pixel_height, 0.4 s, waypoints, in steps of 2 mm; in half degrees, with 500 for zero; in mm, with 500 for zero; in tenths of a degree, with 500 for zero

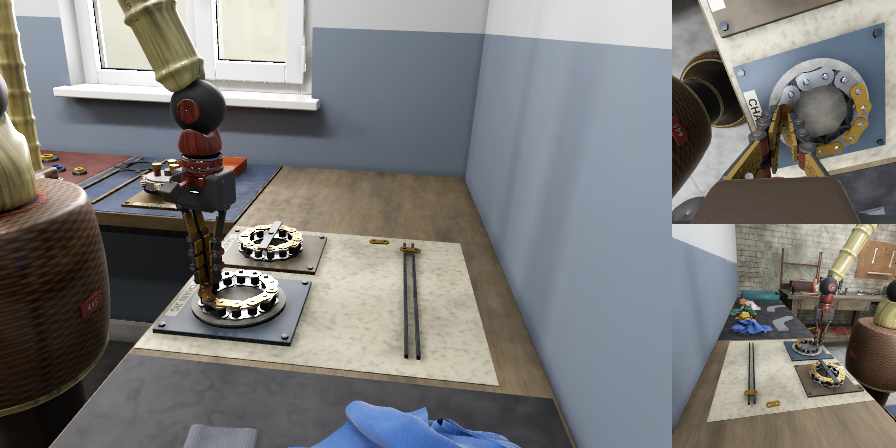R -203 402 778, 0 100 0, 94 0 -33, 11. Base. Camera 1261, 1 37 93, 100 -4 0

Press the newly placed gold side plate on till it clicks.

R210265434500501501499
